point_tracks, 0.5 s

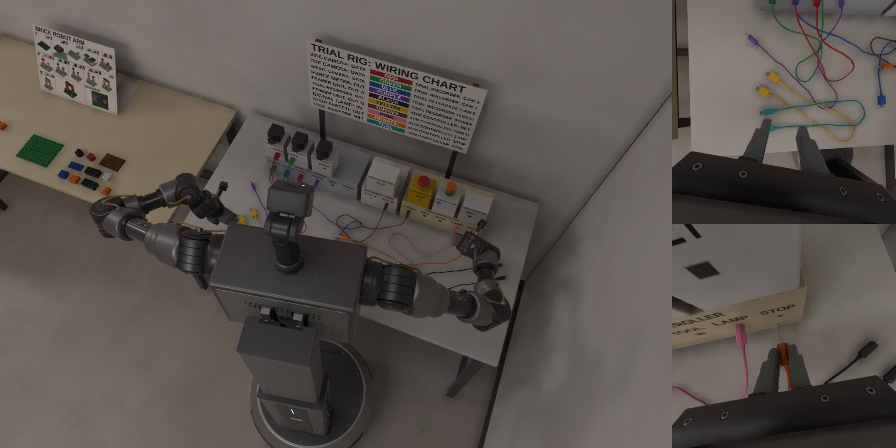R 490 70 2007, 19 1 98, 93 32 -18, 14. L -374 -26 1913, 23 18 96, 81 52 -29, 36. Base. Camera 1874, -1 -48 -88
0: (467.8, 242.8, 1.889)
1: (461.6, 240.3, 2.010)
2: (470.5, 243.3, 2.004)
10: (215.0, 208.9, 1.798)
11: (235.9, 219.8, 1.904)
12: (224.2, 211.7, 1.921)
base: (0.000, 0.000, 0.000)

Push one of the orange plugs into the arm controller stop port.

0: (470.1, 239.9, 1.895)
1: (465.6, 238.2, 2.015)
2: (470.8, 240.0, 2.011)
10: (215.0, 208.9, 1.798)
11: (235.9, 219.7, 1.904)
12: (224.2, 211.7, 1.921)
